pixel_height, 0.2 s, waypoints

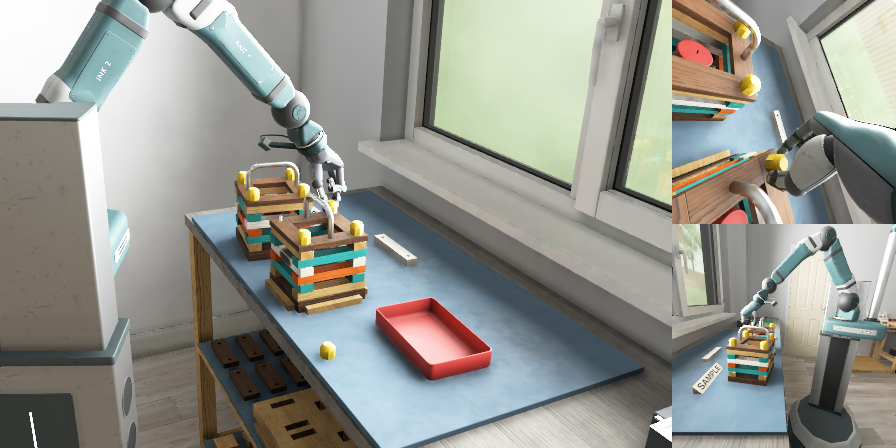R 6 537 1408, 15 96 -24, 58 11 81, 13, tips 14 26 124, 17 65 125, 7 43 69. Base. Camera 714, 1 38 92, 100 -3 0

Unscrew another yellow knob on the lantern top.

R331203178511529513499t499501499i501500499m500500501 B500500500
